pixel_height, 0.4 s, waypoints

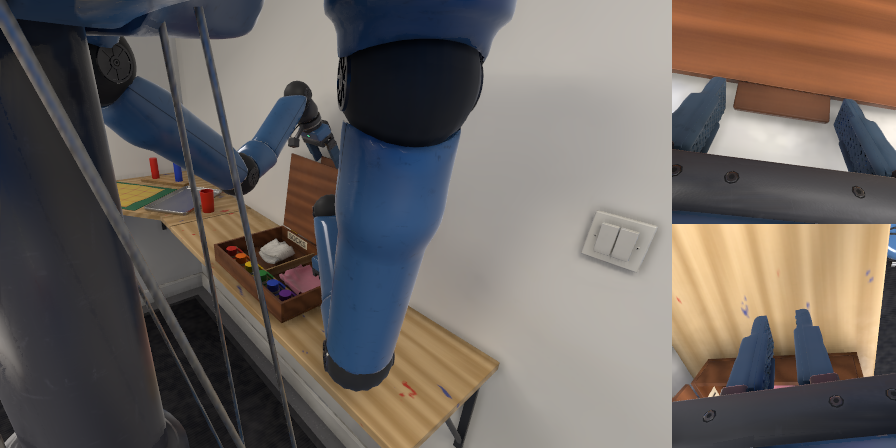R 28 501 715, 11 99 10, -75 15 -65, 22. L -12 272 1115, 39 85 34, -65 0 76, 94. Base. Camera 627, 2 40 91, 100 -5 0

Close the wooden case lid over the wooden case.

R337294127 L327158355500500500476 B500500500
